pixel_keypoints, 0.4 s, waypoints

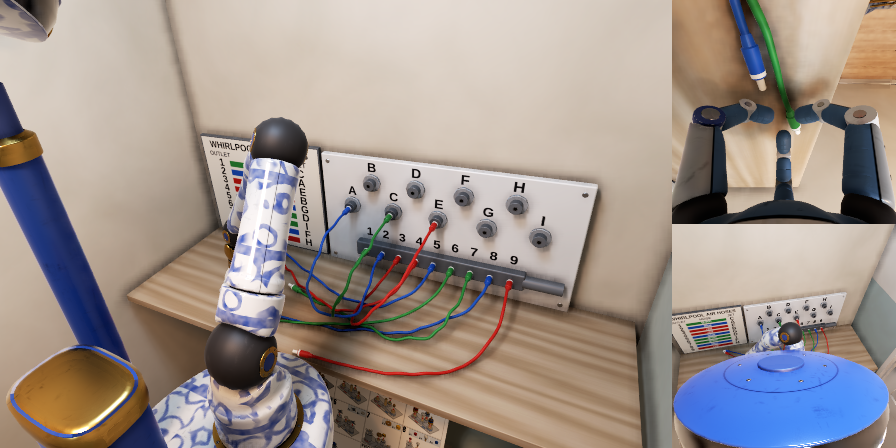R -238 224 1148, -8 83 56, -83 25 -49, 26, tips 0 -21 133, 19 11 133, -18 10 132. Base. Camera 1655, -7 -86 -50

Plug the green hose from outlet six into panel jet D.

R408587511418633510401643509t500500500i500500500m500500500 B500500500
